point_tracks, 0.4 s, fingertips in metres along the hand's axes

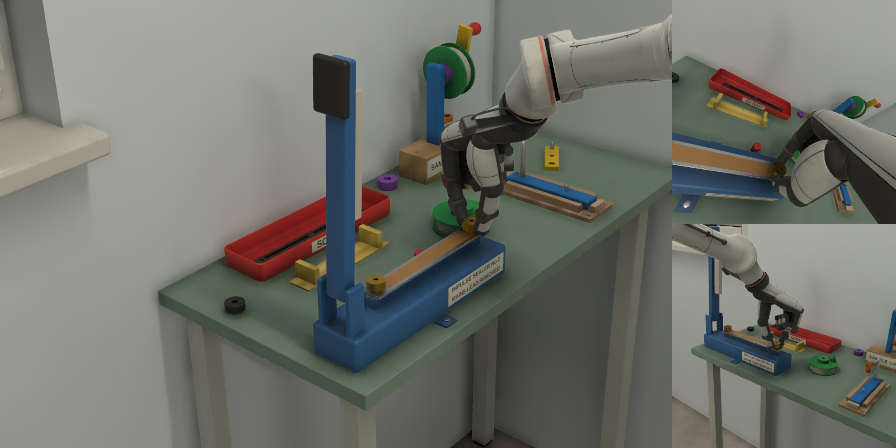R 192 -10 1592, 3 89 46, -47 -40 79, 7, tips 18 45 176, 24 85 178, 9 62 93, -14 58 83, -30 58 75. Camera 831, -4 -89 -46
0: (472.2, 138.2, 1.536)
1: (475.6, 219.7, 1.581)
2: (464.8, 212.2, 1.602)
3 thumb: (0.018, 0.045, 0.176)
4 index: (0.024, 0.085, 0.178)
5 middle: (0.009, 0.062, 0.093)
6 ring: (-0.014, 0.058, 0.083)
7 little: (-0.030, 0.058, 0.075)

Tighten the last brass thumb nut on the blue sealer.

0: (472.6, 137.5, 1.534)
1: (472.6, 218.3, 1.582)
2: (468.9, 212.0, 1.599)
3 thumb: (0.027, 0.067, 0.170)
4 index: (0.026, 0.061, 0.170)
5 middle: (0.009, 0.064, 0.090)
6 ring: (-0.014, 0.059, 0.080)
7 little: (-0.031, 0.059, 0.073)
